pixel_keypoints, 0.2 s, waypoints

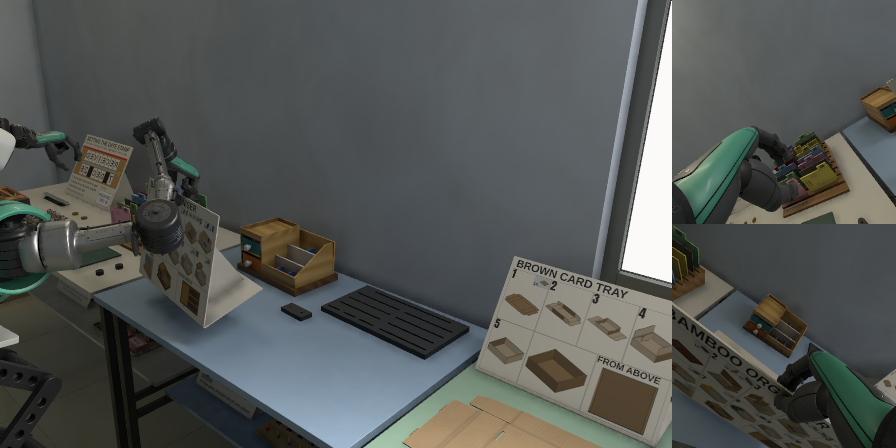R -426 -62 1658, -12 96 26, 74 -8 66, 0, tips 15 40 124, 24 53 124, 6 53 126, -10 43 56, -22 42 51. L -811 -189 1854, 27 70 66, -51 69 -51, 30, tips 15 -24 125, 23 -70 125, 7 -70 126, -10 -41 66, -21 -39 60. Base. Camera 1605, 1 -94 -33

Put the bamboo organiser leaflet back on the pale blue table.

R347401499342465499348465499t501520492i498490496m499489494r500499500l500500500 L213360499230414499242399499t500500500m500499500r500500500l500500499 B497511503
